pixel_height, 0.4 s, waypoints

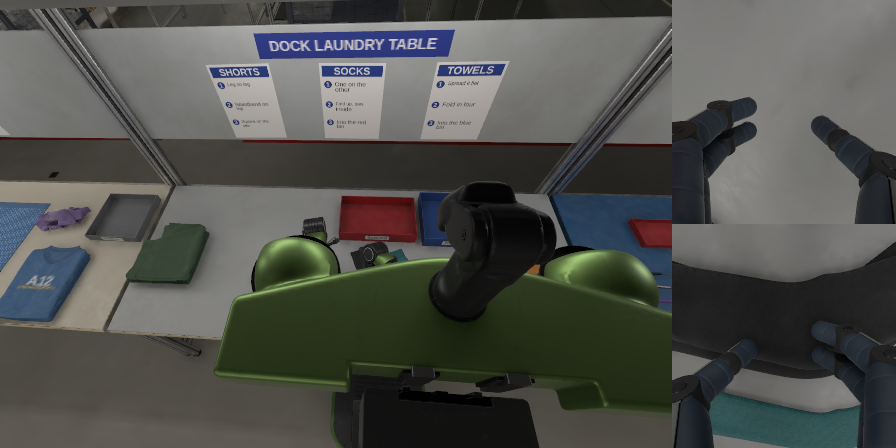R 80 1215 460, 0 100 0, 25 0 97, 46, tips 0 -32 146, 12 31 147, -12 31 146. L -133 1154 623, -15 92 37, 35 40 -85, 46, tips 0 32 145, 12 -31 146, -12 -31 147. Base. Camera 1248, -4 83 55, 100 5 0

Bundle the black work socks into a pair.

R368292020500497500499t500500500i500499499m500500500 L317252093501503501501t500500500i500500500m500500500 B500500500
